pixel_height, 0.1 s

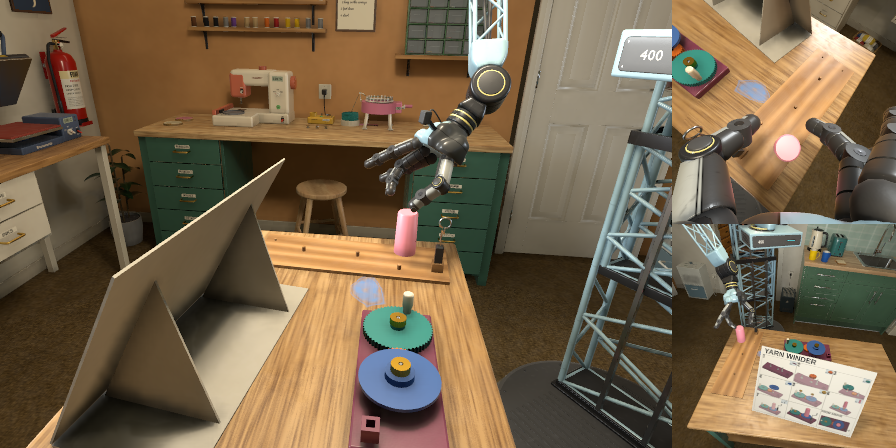R 151 305 853, -61 74 -28, -46 -5 89, 62, tips 0 -45 176, 30 125 157, 0 41 178, -30 125 157. Camera 463, 1 40 91, 100 -2 0

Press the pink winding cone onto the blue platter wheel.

R410197142493515501501t500501500i500500500m500501500r500500500
